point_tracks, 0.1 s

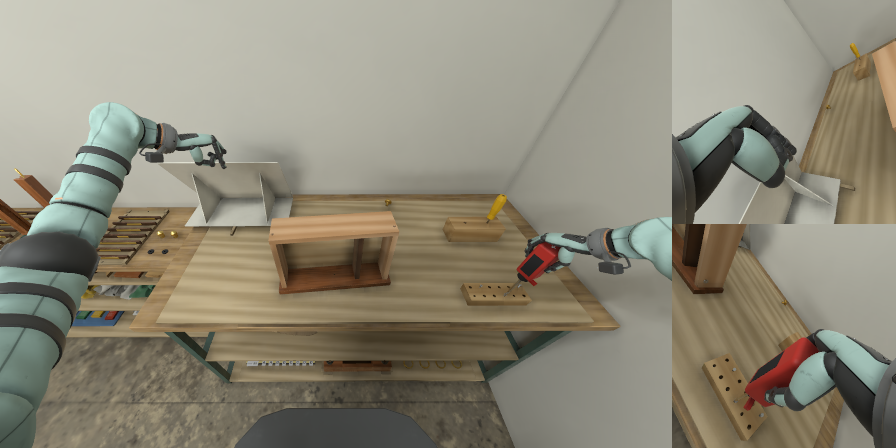R 505 95 582, -8 73 68, -34 -66 67, 35, tips 9 16 104, 13 63 105, 2 64 105. L -302 -155 618, 30 57 76, -66 70 -26, 0, tips 18 -37 68, 15 -40 105, 5 -37 63. Base. Head 0 42. Camera 683, 0 -73 -68
0: (574.4, 226.1, 0.500)
1: (547.7, 269.7, 0.563)
2: (527.2, 252.7, 0.600)
3: (0.009, 0.016, 0.104)
4: (0.013, 0.063, 0.105)
5: (0.002, 0.064, 0.105)
10: (185.4, 124.0, 0.527)
11: (218.1, 166.9, 0.616)
12: (224.1, 162.1, 0.621)
13: (0.018, -0.037, 0.068)
14: (0.015, -0.040, 0.105)
15: (0.005, -0.037, 0.063)
base: (0.000, 0.000, 0.000)
head: (-0.001, 0.732)

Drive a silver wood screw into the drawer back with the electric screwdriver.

0: (574.4, 226.1, 0.500)
1: (544.8, 267.2, 0.568)
2: (529.9, 254.9, 0.595)
3: (0.015, 0.060, 0.083)
4: (0.017, 0.034, 0.094)
5: (0.003, 0.043, 0.098)
10: (185.2, 124.0, 0.526)
11: (218.0, 166.9, 0.615)
12: (224.0, 162.1, 0.621)
13: (0.018, -0.037, 0.067)
